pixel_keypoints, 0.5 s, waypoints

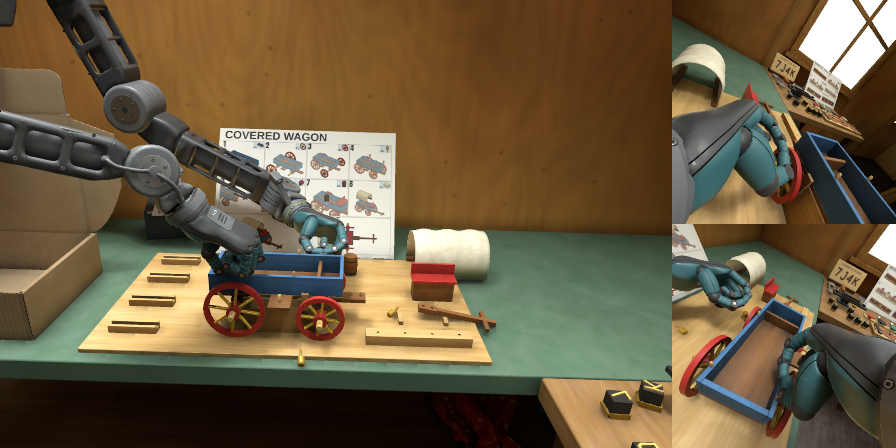R -160 87 788, -3 85 53, 100 4 0, 0, tips 16 42 105, 23 49 107, 7 45 63, -10 43 56. L -22 65 912, -2 70 -71, -100 -1 2, 0, tips 18 -40 106, 21 -50 107, 6 -45 63, -10 -43 56. Base. Camera 1308, 3 -93 -37

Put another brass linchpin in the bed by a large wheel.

R394487507394581506406582506t503507496i497494496m500500500r500500500 L483458490471538524487538523t499511500i497485501m500501510r500503510 B500500500
